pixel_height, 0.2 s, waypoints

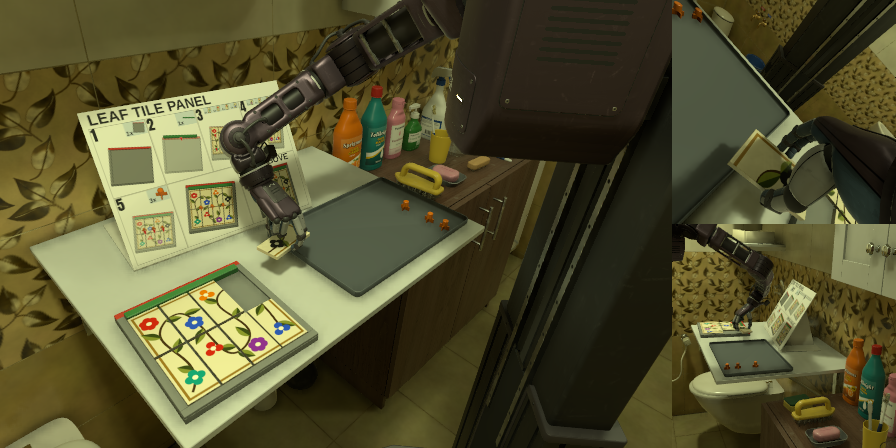R -71 511 717, 0 100 0, 82 0 -57, 45, tips 12 9 104, 20 67 105, 5 67 105, -9 35 47, -18 35 43. Base. Camera 577, 3 55 83, 100 -5 0

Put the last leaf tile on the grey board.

R276242066501466499485t501515498i498490499m499494499r500500500l500500500 B500500500
